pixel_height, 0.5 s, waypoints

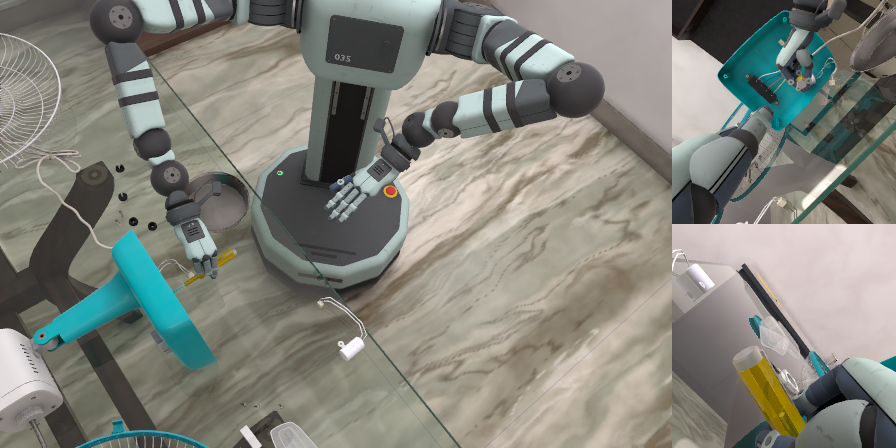R -130 1075 504, 17 90 -40, 44 -43 -79, 0, tips 14 35 103, 15 42 104, 5 39 52, -9 36 47. L 147 1032 659, -21 96 -20, 69 29 66, 24, tips 47 -87 62, 23 -122 80, 4 -126 90, -15 -121 82. Camera 1133, 9 86 51, 99 -11 0

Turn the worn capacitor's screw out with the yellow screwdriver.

R211274059473503480500t503529483i505475484m500499500r500500500 L353203101500500500501t500500501i500500500m500497496r500500500
